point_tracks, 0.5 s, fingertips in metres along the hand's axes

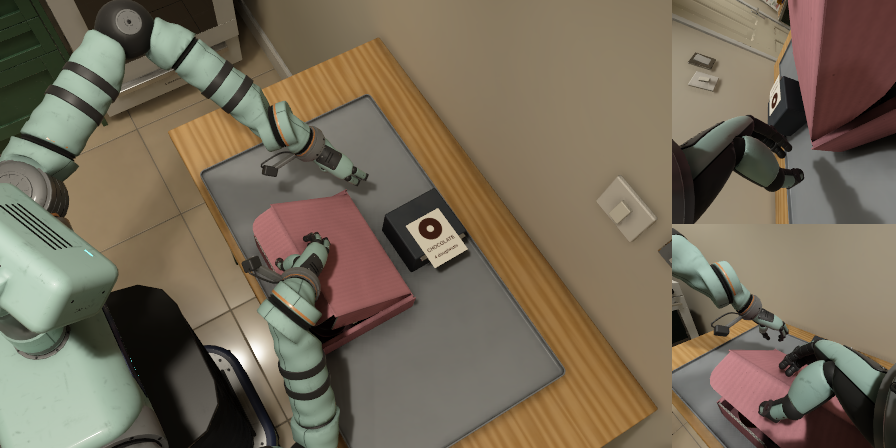R -70 47 1086, -41 -8 91, 77 -56 31, 48, tips 13 9 105, 18 70 105, 3 70 105. L 22 -97 1247, 26 11 96, -85 -43 28, 26, tips 13 -20 104, 17 -58 105, 4 -58 105. Base. Camera 1192, 1 -41 -91
0: (321.8, 259.7, 0.977)
1: (278.1, 262.2, 1.075)
2: (309.6, 239.4, 1.096)
3 thumb: (0.013, 0.009, 0.105)
4 index: (0.018, 0.070, 0.105)
5 middle: (0.003, 0.070, 0.105)
10: (329.6, 161.1, 1.132)
11: (336.3, 168.6, 1.254)
12: (356.3, 178.2, 1.241)
13 thumb: (0.013, -0.020, 0.104)
14 index: (0.017, -0.058, 0.105)
15 middle: (0.004, -0.058, 0.105)
base: (0.000, 0.000, 0.000)

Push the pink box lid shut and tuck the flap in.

0: (322.1, 260.6, 0.977)
1: (278.4, 262.9, 1.075)
2: (309.8, 240.2, 1.096)
3 thumb: (0.013, 0.008, 0.105)
5 middle: (0.003, 0.069, 0.105)
10: (364.7, 165.8, 1.134)
11: (352.4, 180.2, 1.253)
12: (373.5, 189.9, 1.248)
14 index: (0.017, -0.059, 0.105)
